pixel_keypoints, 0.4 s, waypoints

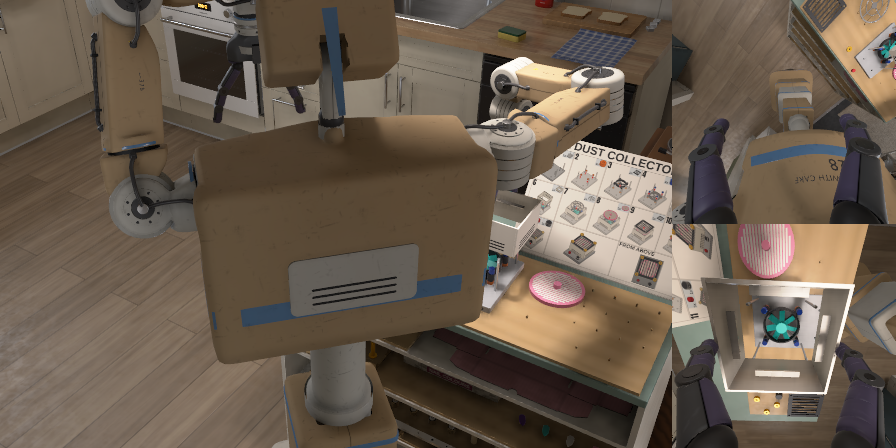R 366 -40 1697, 2 83 55, -55 47 -69, 126, tips 0 -83 141, 0 67 146. L -137 -201 1346, 2 83 56, 97 -14 18, 126, tips 0 75 146, 0 -74 147. Base. Camera 1148, -2 -83 -56

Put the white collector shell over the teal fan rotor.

R655402508662451506637493510t500532509i500449498 L417233500 B500500500
